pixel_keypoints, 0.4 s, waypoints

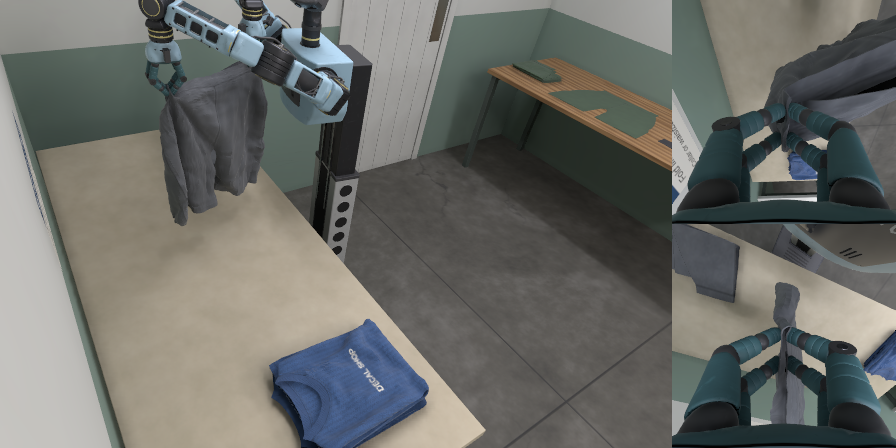R -268 -516 1489, -13 76 64, 80 45 -38, 0, tips 18 -9 128, 19 7 127, -19 7 128, -19 -8 128. L -458 -366 1272, -12 76 64, 86 -24 44, 0, tips 19 9 128, 19 -6 127, -19 -8 128, -19 7 128. Base. Camera 1148, 12 -76 -64

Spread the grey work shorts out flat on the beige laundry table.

R416199500413255500418258500t500525484i500466472m500464470r500537470 L327232498336297498328298498t500475484i500533474m500535472r500464471 B468613464
